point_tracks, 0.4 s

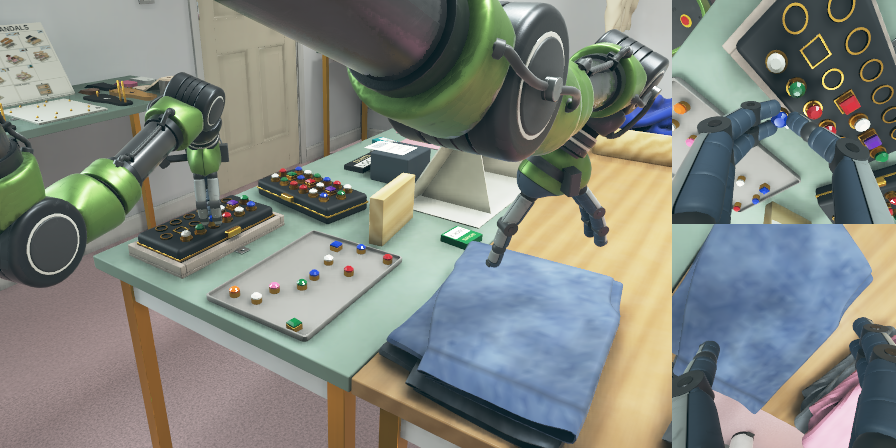R 283 27 751, 12 82 55, 97 -22 12, 126, tips 0 -75 146, 12 74 147, -12 74 147. L -230 -17 1030, 1 91 42, -17 -41 90, 6, tips 0 11 145, 12 -12 146, -12 -14 147. Camera 503, -1 -91 -42
0: (553.2, 164.7, 0.685)
1: (494.4, 255.8, 0.743)
2: (594.5, 231.0, 0.760)
3: (0.000, -0.075, 0.146)
4: (0.012, 0.074, 0.147)
5: (-0.012, 0.074, 0.147)
10: (203.0, 151.2, 0.979)
11: (210.6, 210.9, 1.041)
12: (210.2, 216.6, 1.018)
13: (0.000, 0.011, 0.145)
14: (0.012, -0.012, 0.146)
15: (-0.012, -0.014, 0.147)

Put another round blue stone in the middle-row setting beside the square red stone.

0: (553.1, 164.7, 0.685)
1: (494.3, 255.8, 0.743)
2: (594.4, 231.0, 0.760)
10: (185.3, 148.9, 1.025)
11: (192.2, 206.7, 1.085)
12: (193.4, 210.6, 1.068)
13: (0.000, -0.001, 0.140)
14: (0.012, -0.003, 0.142)
15: (-0.012, -0.003, 0.143)
